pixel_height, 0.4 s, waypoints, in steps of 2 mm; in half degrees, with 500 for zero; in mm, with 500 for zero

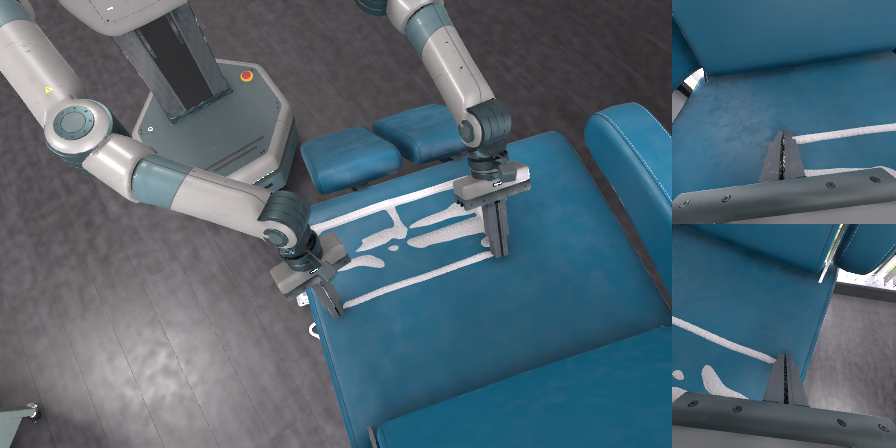R -49 802 121, 26 88 -40, -84 0 -54, 2. L 280 798 237, 23 71 -67, -95 0 -32, 3. Camera 1472, -6 93 35, 100 6 0

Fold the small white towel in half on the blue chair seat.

R334305343500502500501 L499244343501500500497
